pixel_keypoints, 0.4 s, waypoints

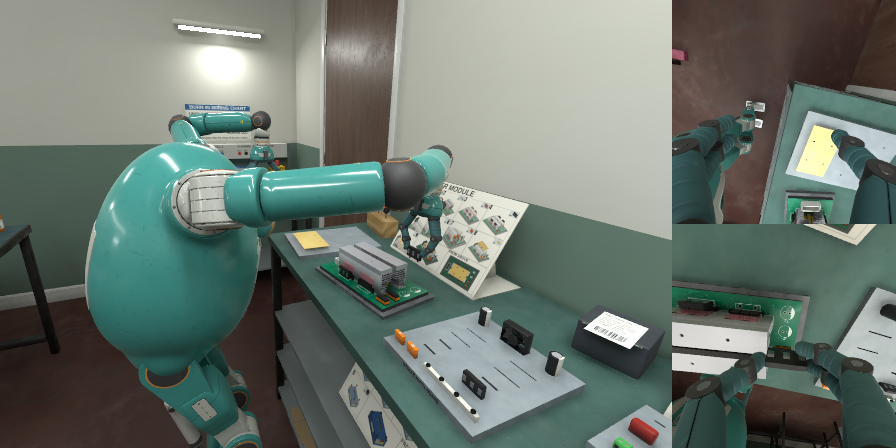R 213 63 889, -18 96 22, 68 28 -68, 35, tips 0 -27 145, 12 20 146, -12 30 147. L -280 -151 1286, -3 95 31, 83 -14 54, 105, tips 0 62 145, 12 -61 147, -12 -61 147. Base. Camera 482, 2 -95 -31

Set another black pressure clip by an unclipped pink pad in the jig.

R575460580560519570572525584t500504499i500501500m500491498 L426393500443438502409442498t500500500i500500500m500500500
